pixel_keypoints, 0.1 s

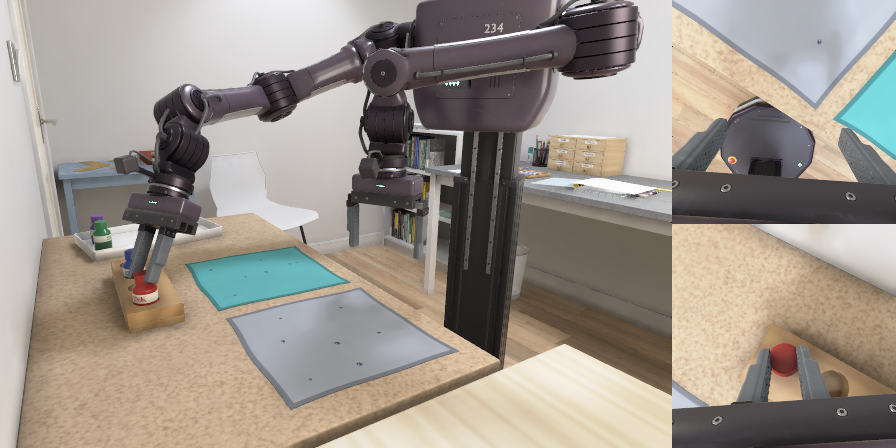R -294 75 697, -21 96 -20, -91 -12 41, 24. L 85 36 786, 0 96 27, -86 -13 49, 110. Base. Camera 335, 0 -96 -27

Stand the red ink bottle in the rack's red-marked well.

R331462501324577494293567507 L550427500515521500583538500 B500500500
